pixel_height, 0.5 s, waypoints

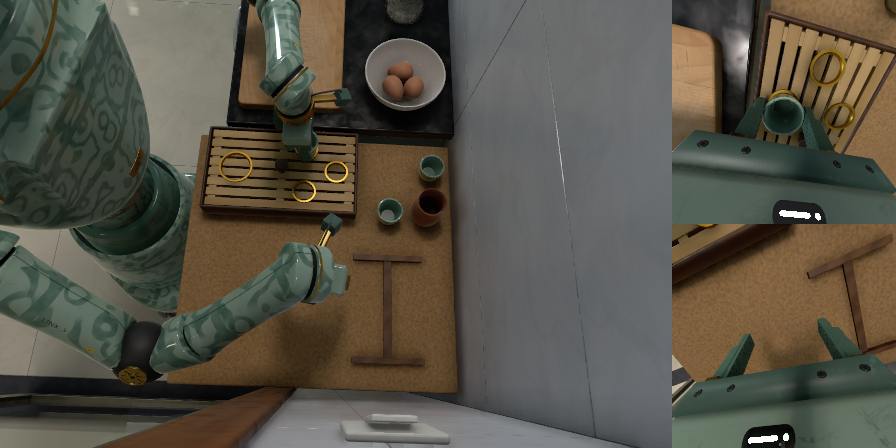R 1 817 161, 9 98 17, 98 -5 -19, 90. L -22 840 440, 13 99 0, -4 1 -100, 51. Base. Camera 914, 4 95 30, 100 -4 0

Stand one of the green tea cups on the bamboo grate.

R316275098 L306142074500500500518 B500500500
